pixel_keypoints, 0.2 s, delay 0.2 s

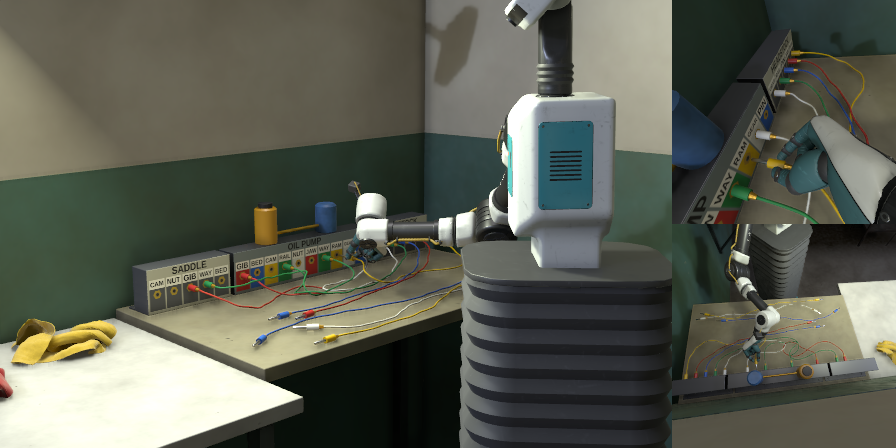R 46 84 2459, -57 62 54, 73 7 68, 2, tips 15 34 125, 16 58 126, 7 44 66, -10 42 59, -21 41 53. Base. Camera 1442, -1 -98 -20

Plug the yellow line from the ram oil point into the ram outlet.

R541503502512545503516545501t501508498i501493498m500500500r500500500l500500500 B500500500
